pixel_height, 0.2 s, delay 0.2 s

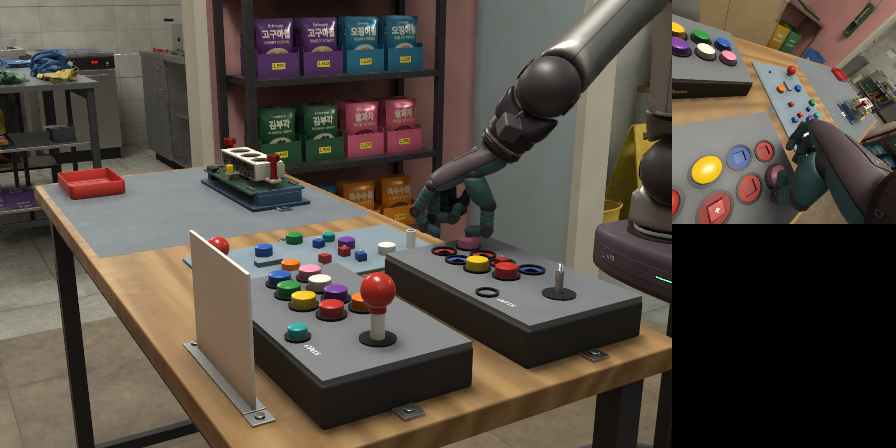R 156 311 998, 1 100 -2, -92 1 40, 18, tips 15 24 103, 17 72 108, 6 44 74, -10 40 66, -22 39 60. Camera 363, 0 28 96, 100 1 0

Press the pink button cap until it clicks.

R443231061503504501502t502496504i500499499m500500499r500500499l500500500
